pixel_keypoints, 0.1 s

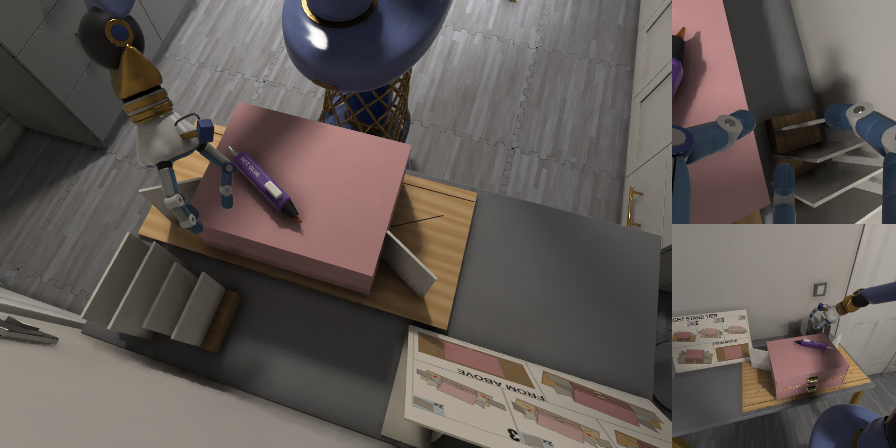R -197 -20 637, 33 84 42, -84 47 -28, 57, tips 0 -33 147, 37 21 147, -28 17 147. Base. Camera 807, -4 -36 -93

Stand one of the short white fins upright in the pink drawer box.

R311412463370507479323529501t500500500i496498500m499500500 B500500500
